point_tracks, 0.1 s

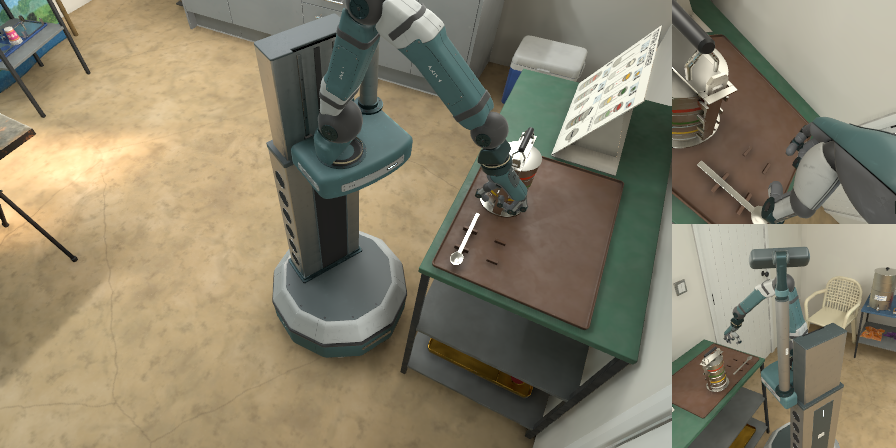R 390 -42 1109, -17 53 83, 87 48 -13, 27, tips 16 17 108, 16 74 107, 6 44 74. Base. Camera 1841, -4 -61 -79
0: (518.9, 175.8, 1.010)
1: (485.4, 201.4, 1.112)
2: (502.8, 210.6, 1.106)
3: (0.016, 0.017, 0.108)
4: (0.016, 0.074, 0.107)
5: (0.006, 0.044, 0.074)
base: (0.000, 0.000, 0.000)

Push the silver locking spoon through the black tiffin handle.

0: (498.9, 192.5, 1.036)
1: (470.9, 220.2, 1.136)
2: (488.7, 228.3, 1.126)
3: (0.016, 0.016, 0.108)
4: (0.016, 0.073, 0.107)
